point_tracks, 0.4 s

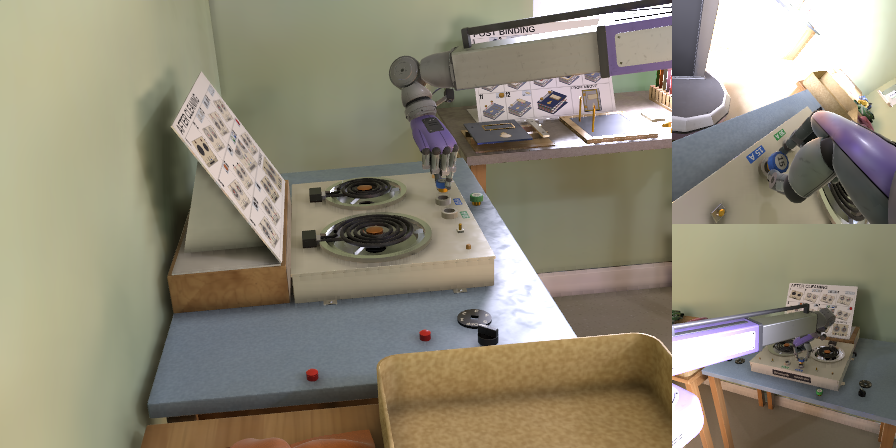R 219 -88 1581, 7 92 38, 37 33 -87, 8, tips 16 25 122, 16 64 123, 7 33 70, -8 29 64, -17 31 57. Base. Camera 662, -8 -92 -39
0: (441.4, 122.7, 1.535)
1: (439.2, 177.9, 1.593)
2: (446.0, 181.8, 1.569)
3: (0.016, 0.025, 0.122)
4: (0.016, 0.064, 0.123)
5: (0.007, 0.033, 0.070)
6: (-0.008, 0.029, 0.064)
7: (-0.017, 0.031, 0.057)
base: (0.000, 0.000, 0.000)

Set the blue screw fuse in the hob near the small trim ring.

0: (441.2, 123.8, 1.535)
1: (440.5, 179.3, 1.591)
2: (445.4, 182.1, 1.574)
3: (0.017, 0.039, 0.118)
4: (0.017, 0.051, 0.120)
5: (0.007, 0.033, 0.069)
6: (-0.009, 0.029, 0.063)
7: (-0.016, 0.031, 0.058)
